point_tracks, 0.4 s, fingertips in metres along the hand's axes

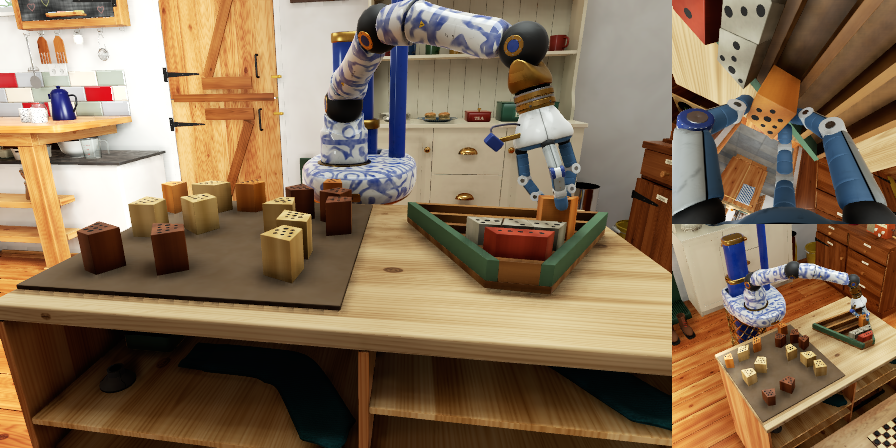R 363 -43 708, 25 96 9, 29 -16 94, 32, tips 0 -46 147, 10 7 148, -10 8 147. Base. Camera 285, -2 -95 -30
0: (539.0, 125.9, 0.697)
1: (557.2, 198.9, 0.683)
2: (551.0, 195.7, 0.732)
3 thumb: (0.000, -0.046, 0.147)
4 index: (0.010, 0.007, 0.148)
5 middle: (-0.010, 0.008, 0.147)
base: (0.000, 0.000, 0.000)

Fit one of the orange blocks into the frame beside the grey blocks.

0: (540.0, 131.7, 0.686)
1: (556.2, 205.6, 0.688)
2: (552.0, 201.3, 0.722)
3 thumb: (0.000, -0.029, 0.144)
4 index: (0.008, -0.003, 0.145)
5 middle: (-0.008, -0.003, 0.143)
